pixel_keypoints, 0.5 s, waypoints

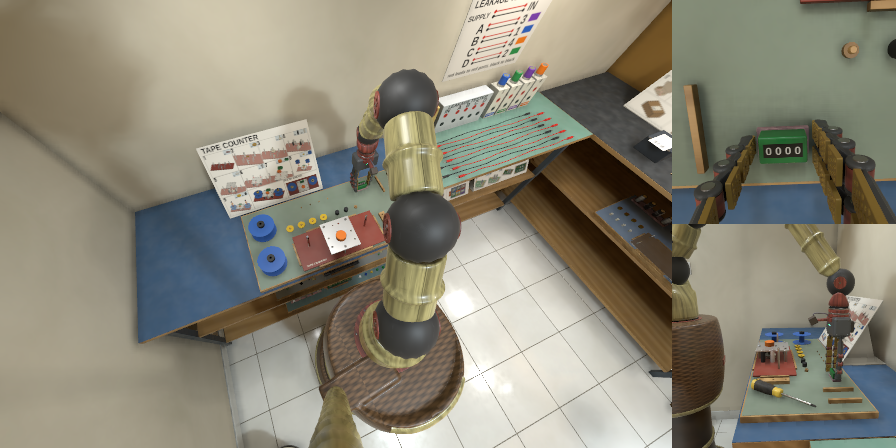R 111 -177 1102, 0 49 87, -93 33 -19, 55. Camera 1728, 0 -49 -87

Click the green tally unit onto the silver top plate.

R527410500530435498519441502
